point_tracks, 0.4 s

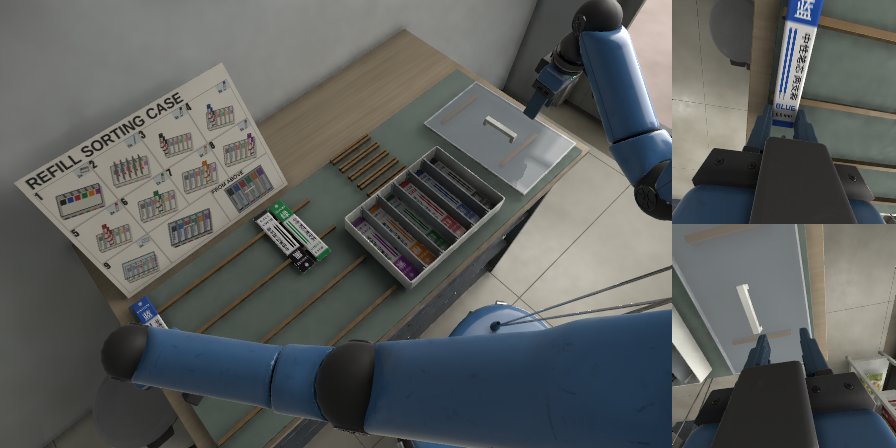R 452 -264 947, -2 42 91, 76 -59 28, 44. L -293 255 786, -7 36 93, 76 -59 28, 33. Base. Camera 830, -5 -48 -87
0: (565.4, 64.1, 0.838)
1: (528.7, 112.1, 0.938)
2: (546.6, 97.6, 0.957)
10: (155.5, 356.3, 0.675)
11: (188.9, 351.3, 0.794)
12: (164.1, 370.7, 0.779)
base: (0.000, 0.000, 0.000)

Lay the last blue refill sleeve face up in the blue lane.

10: (154.9, 342.8, 0.644)
11: (183.2, 345.5, 0.759)
12: (172.7, 352.3, 0.754)
